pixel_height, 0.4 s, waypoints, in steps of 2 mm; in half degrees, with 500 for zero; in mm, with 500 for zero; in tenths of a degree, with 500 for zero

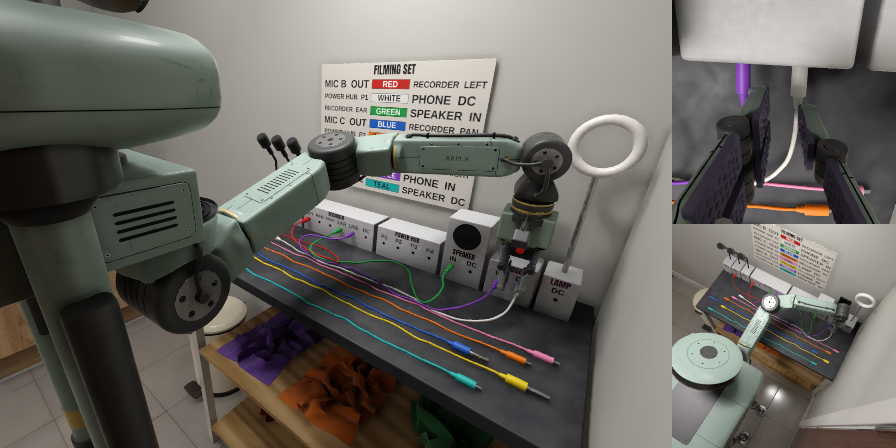R 357 328 553, 7 99 8, 81 -1 -58, 20. Base. Camera 1252, 1 37 93, 100 -3 0

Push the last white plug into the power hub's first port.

R431252472500456501500 B500500500
